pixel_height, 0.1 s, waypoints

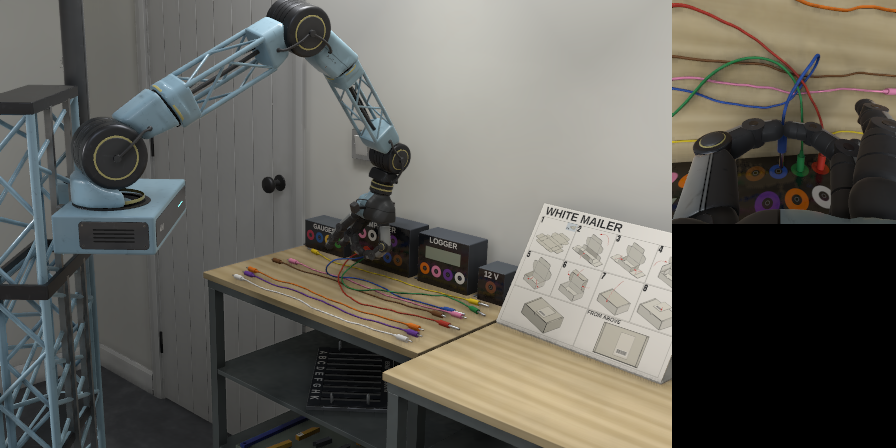R 80 692 2230, -22 97 -2, -69 -14 71, 0, tips 0 -12 158, 30 100 174, 0 8 161, -30 107 171. Base. Camera 757, 0 26 97, 100 -1 0

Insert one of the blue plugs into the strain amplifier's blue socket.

R365260049500500499500t500514491i500497502m500477484r500503499 B500500500
